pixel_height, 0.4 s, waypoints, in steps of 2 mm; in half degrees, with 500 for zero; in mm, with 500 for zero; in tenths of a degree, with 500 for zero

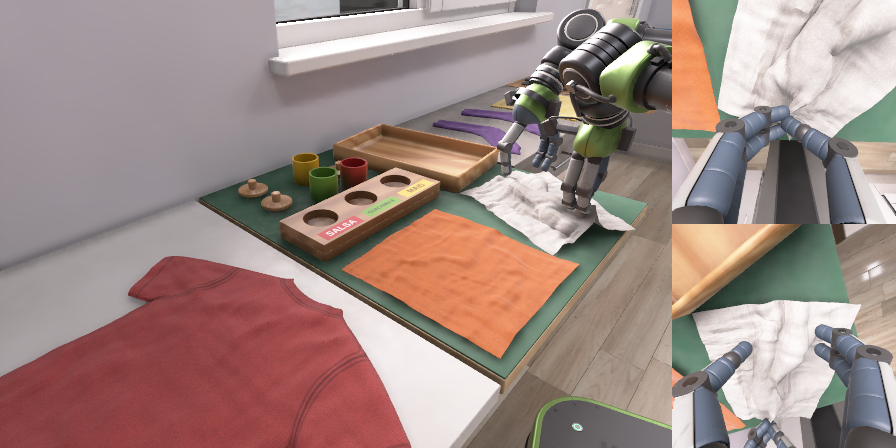R 361 331 792, 0 100 0, 92 0 39, 69, tips 0 -44 144, 12 42 148, -12 42 148. L 388 332 626, -1 100 -1, 76 1 65, 0, tips 0 5 142, 12 -3 144, -12 -4 144. Base. Camera 1173, -1 50 87, 100 3 0

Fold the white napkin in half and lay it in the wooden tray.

R524166419500501499498t500501501i500499499m500499499 L580203420t500476484i500519489m500520488 B500500500
